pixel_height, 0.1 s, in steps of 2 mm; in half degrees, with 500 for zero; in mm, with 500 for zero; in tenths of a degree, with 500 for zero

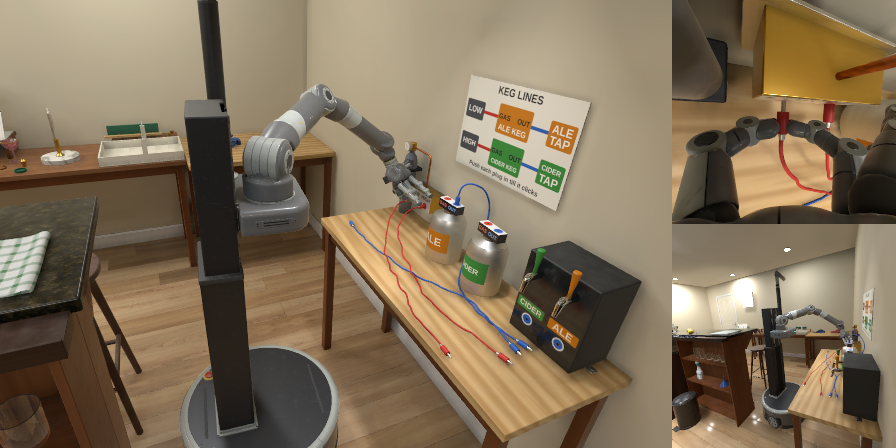R 349 740 1645, 49 86 -14, 37 -35 -86, 8, tips 0 -18 157, 30 126 156, 0 13 160, -30 126 156. Base. Camera 1610, 2 47 88, 100 -4 0

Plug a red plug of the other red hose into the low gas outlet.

R409199435500500500492t500521486i500500500m500467474r500500500 B500500500
